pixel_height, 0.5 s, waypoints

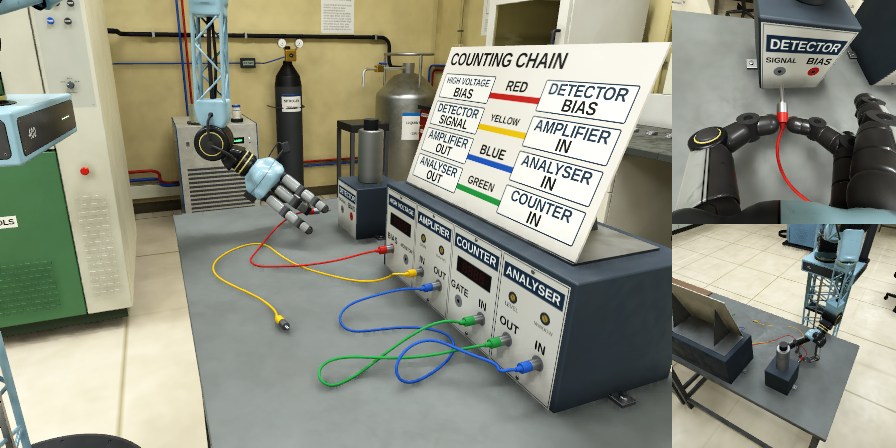R -67 364 1131, 78 62 3, 16 -15 -98, 8, tips 0 -18 158, 30 100 175, 0 13 160, -30 98 175. Camera 418, 0 33 94, 100 0 0

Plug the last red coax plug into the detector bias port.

R309209063500496499492t500508496i500500500m500490494r500497501
